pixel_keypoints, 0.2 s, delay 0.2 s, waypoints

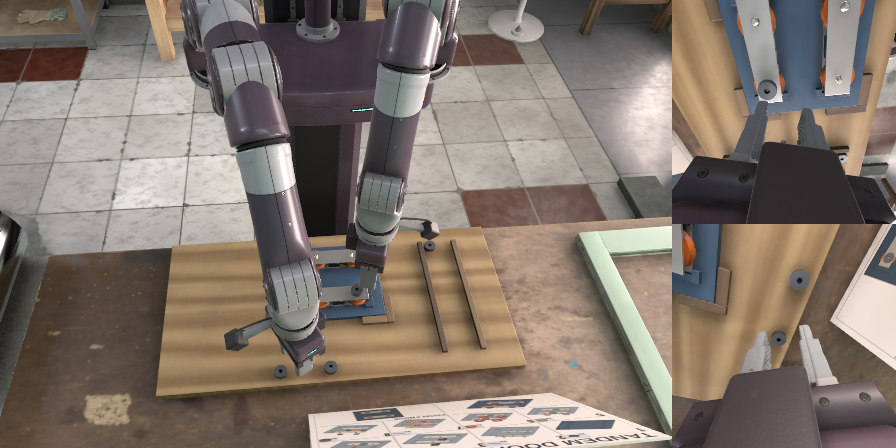R -64 216 867, -3 61 79, 56 66 -49, 35. L 61 87 964, -3 62 79, 21 -76 61, 36. Base. Camera 899, 3 -62 -79

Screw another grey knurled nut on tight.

R496654537485684532503723533 L558492520541537515561567523 B500500500
